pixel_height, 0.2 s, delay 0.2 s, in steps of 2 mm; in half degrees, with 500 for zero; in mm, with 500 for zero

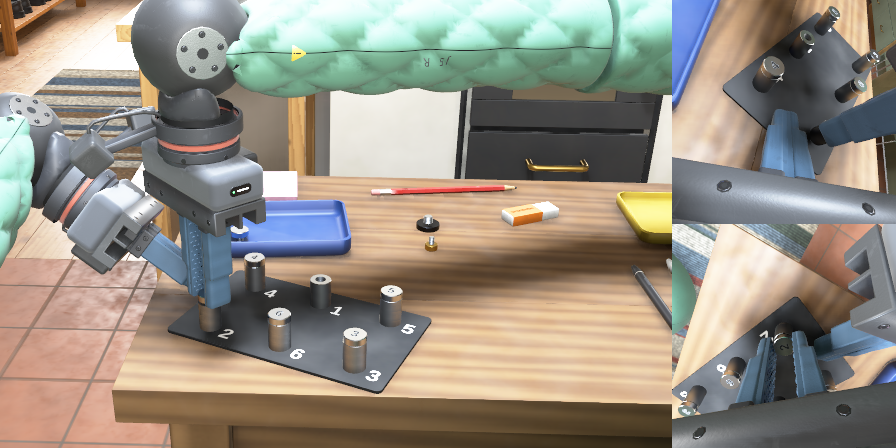R -103 364 634, 1 100 0, -64 0 77, 17. L -112 388 679, 80 59 -15, 2 -28 -96, 0. Camera 1227, 1 43 90, 100 -1 0

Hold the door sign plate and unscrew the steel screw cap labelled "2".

R208284432500408500483 L206287417500500501500
